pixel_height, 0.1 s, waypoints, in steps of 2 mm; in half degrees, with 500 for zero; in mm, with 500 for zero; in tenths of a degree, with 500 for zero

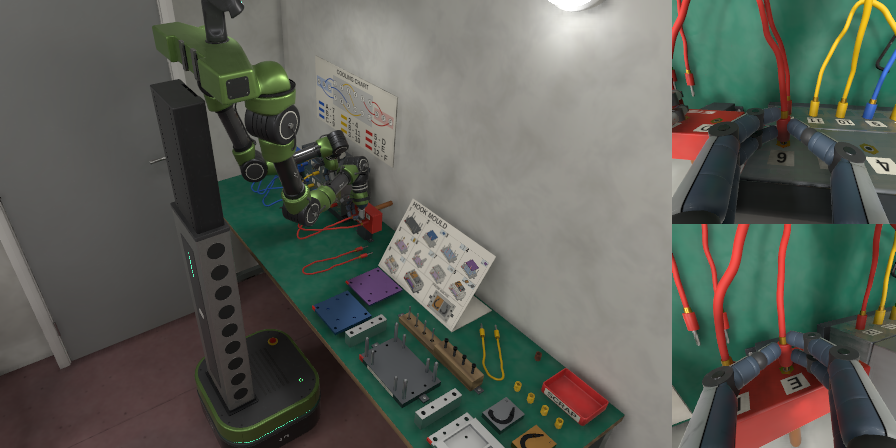R 65 1201 1773, -18 94 28, -49 -34 80, 6, tips 0 -12 143, 12 10 146, -12 13 146. L -28 1155 1927, 2 100 -8, -47 8 88, 6, tips 0 12 143, 12 -11 147, -12 -12 146. Base. Camera 2150, 0 57 82, 100 1 0

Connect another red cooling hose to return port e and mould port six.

R356213475502501499494t500529482i500474486m500474486 L333184498500500499494t500471482i500527485m500527486 B501501500
